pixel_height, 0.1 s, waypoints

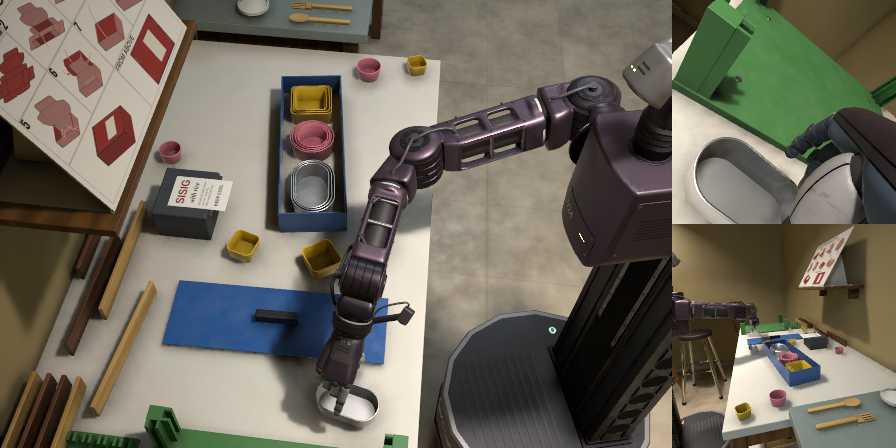R 19 1134 527, 0 100 0, -36 0 -93, 52, tips 13 -5 105, 13 83 105, 5 36 62, -8 34 56, -18 33 50. Base. Camera 1196, 0 79 61, 100 0 0

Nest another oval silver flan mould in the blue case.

R346391061500498500500t500500500i500500500m500500499r500500500l500500500 B500500500
